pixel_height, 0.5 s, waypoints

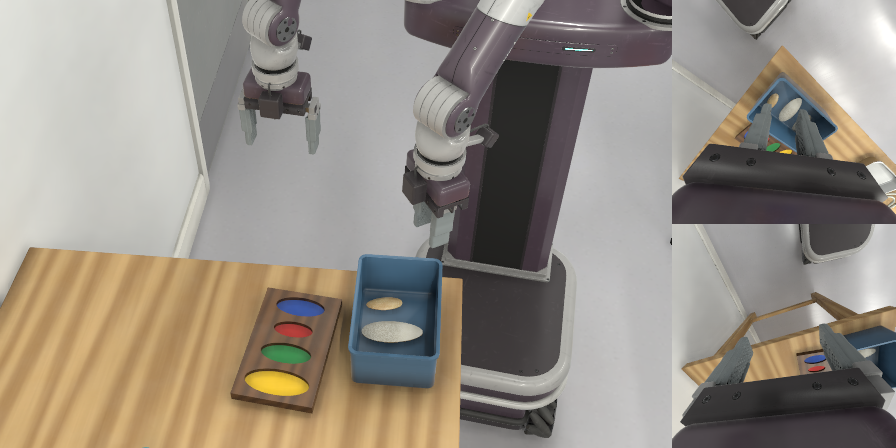R -109 911 1058, 0 100 0, 97 0 -24, 94. L 117 920 865, -2 100 0, 43 1 -91, 36. Camera 1103, -2 72 69, 100 2 0

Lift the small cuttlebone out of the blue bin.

R281138192 L383264115499550503500
